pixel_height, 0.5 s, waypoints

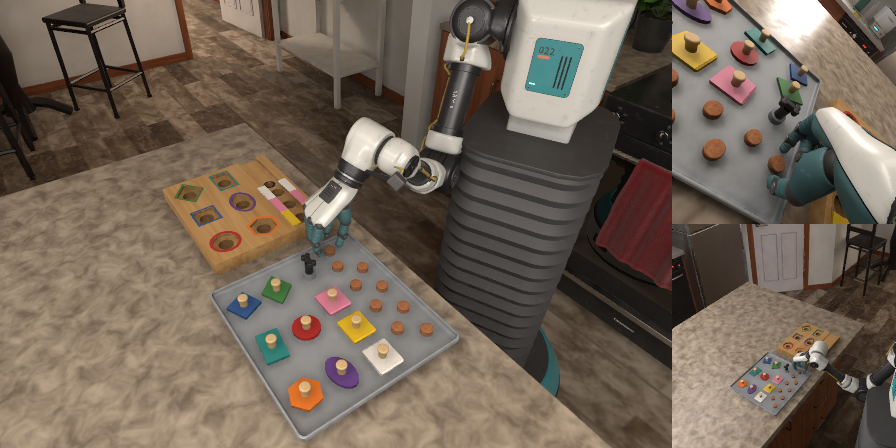R -20 639 697, 0 100 0, -80 0 -59, 18, tips 15 23 125, 15 70 126, 6 44 74, -10 40 66, -22 39 60. Base. Camera 662, -1 64 77, 100 1 0

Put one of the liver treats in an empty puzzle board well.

R329246020500500500491t500506500i500494500m500500499r500500500l501500499 B500500500
